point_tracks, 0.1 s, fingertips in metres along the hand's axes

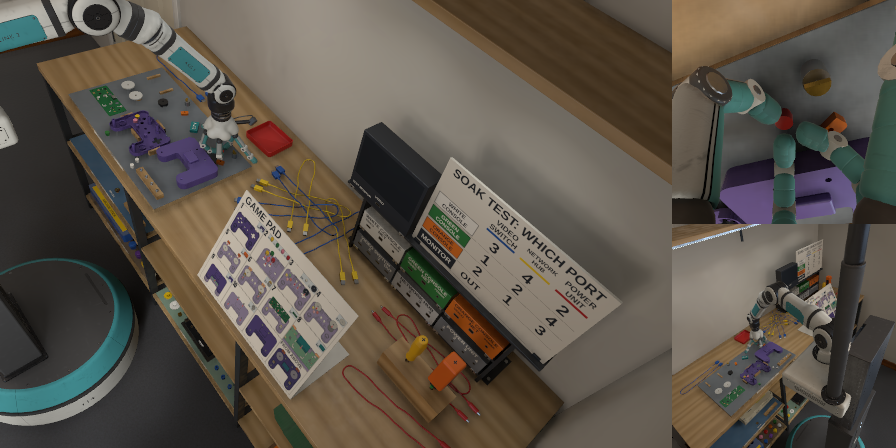R -372 -236 1590, -17 61 78, -56 58 -58, 20, tips 0 -17 133, 109 -35 133, 10 15 133, -10 15 133, -113 -37 129. Base. Camera 1983, 17 -61 -78
0: (220.4, 122.5, 1.497)
1: (225.0, 147.7, 1.601)
2: (216.5, 153.8, 1.578)
3 thumb: (0.000, -0.017, 0.133)
4 index: (0.109, -0.035, 0.133)
5 middle: (0.010, 0.015, 0.133)
6 ring: (-0.010, 0.015, 0.133)
7 little: (-0.113, -0.037, 0.129)
base: (0.000, 0.000, 0.000)

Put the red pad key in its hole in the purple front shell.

0: (220.4, 122.3, 1.496)
1: (224.8, 147.7, 1.600)
2: (216.8, 153.4, 1.578)
3 thumb: (0.000, -0.015, 0.133)
4 index: (0.112, -0.036, 0.129)
5 middle: (0.009, 0.013, 0.133)
6 ring: (-0.009, 0.013, 0.133)
7 little: (-0.113, -0.036, 0.129)
